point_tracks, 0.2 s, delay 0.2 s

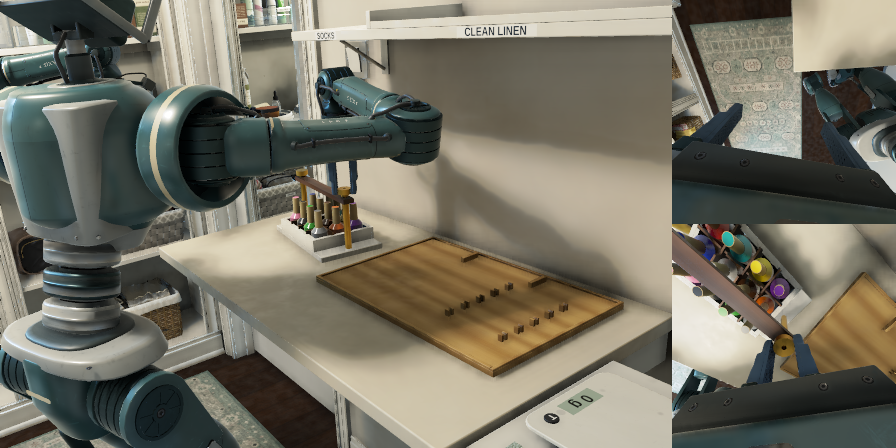R 17 -73 1287, 8 95 31, 99 -3 -15, 27. L -474 -163 1391, 7 94 32, 30 28 -91, 110. Base. Camera 483, -8 -95 -32
0: (338.9, 128.2, 1.249)
1: (331.9, 187.3, 1.290)
2: (354.8, 186.4, 1.283)
10: (109.0, 93.7, 1.353)
11: (119.1, 154.3, 1.332)
12: (119.4, 143.9, 1.450)
base: (0.000, 0.000, 0.000)

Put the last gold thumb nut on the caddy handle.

0: (338.8, 128.7, 1.250)
1: (340.1, 186.4, 1.295)
2: (345.8, 188.2, 1.279)
10: (109.0, 93.7, 1.353)
11: (119.1, 154.2, 1.332)
12: (119.5, 143.8, 1.450)
